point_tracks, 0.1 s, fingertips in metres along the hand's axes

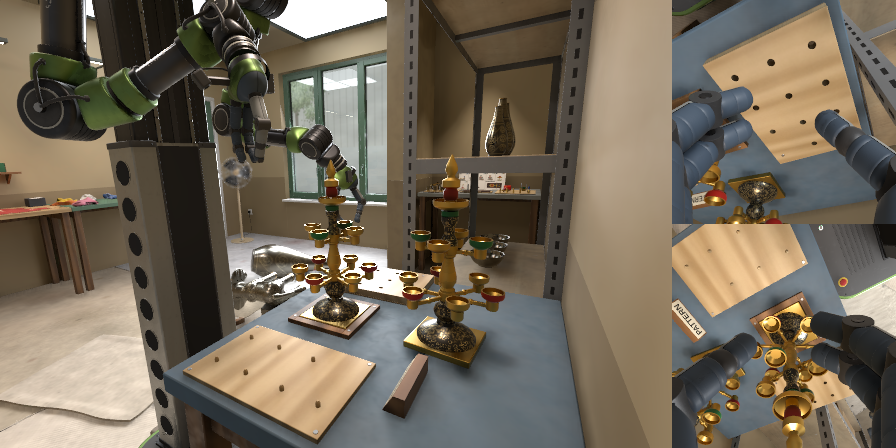R -145 -124 556, 3 98 19, -58 -14 81, 35, tips 0 -27 146, 12 25 146, -12 25 147. L 36 -15 927, 13 99 1, 88 -12 47, 40, tips 0 29 145, 12 -28 147, -12 -28 146. Base. Camera 333, -3 -98 -19
0: (245.9, 78.2, 0.533)
1: (258.0, 151.2, 0.534)
2: (246.4, 152.4, 0.578)
3 thumb: (0.000, -0.027, 0.146)
4 index: (0.012, 0.025, 0.146)
5 middle: (-0.012, 0.025, 0.147)
10: (341.9, 176.6, 0.926)
11: (356.2, 216.5, 0.941)
12: (338.3, 218.9, 0.913)
13 thumb: (0.000, 0.029, 0.145)
14 index: (0.012, -0.028, 0.147)
15 middle: (-0.012, -0.028, 0.146)
base: (0.000, 0.000, 0.000)

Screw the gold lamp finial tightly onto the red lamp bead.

0: (212.6, 76.4, 0.506)
1: (224.4, 153.1, 0.506)
2: (216.2, 154.5, 0.551)
10: (342.0, 176.6, 0.926)
11: (356.3, 216.5, 0.941)
12: (338.3, 218.9, 0.913)
14 index: (0.012, -0.029, 0.147)
